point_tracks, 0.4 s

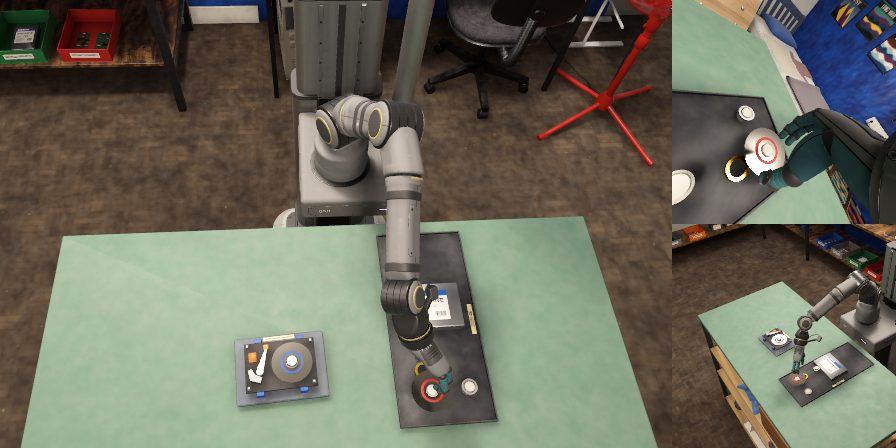R 185 290 1115, -2 51 86, 60 70 -40, 50, tips 13 6 104, 18 68 105, 3 69 105. Base. Camera 1190, 3 -50 -87
0: (440.3, 351.4, 1.012)
1: (417.6, 356.6, 1.129)
2: (441.2, 385.1, 1.101)
3: (0.013, 0.006, 0.104)
4: (0.018, 0.068, 0.105)
5: (0.003, 0.069, 0.105)
base: (0.000, 0.000, 0.000)

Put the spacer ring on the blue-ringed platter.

0: (486.2, 359.1, 1.024)
1: (462.9, 364.8, 1.141)
2: (480.1, 392.2, 1.112)
3: (0.012, 0.010, 0.105)
4: (0.018, 0.069, 0.106)
5: (0.003, 0.069, 0.106)
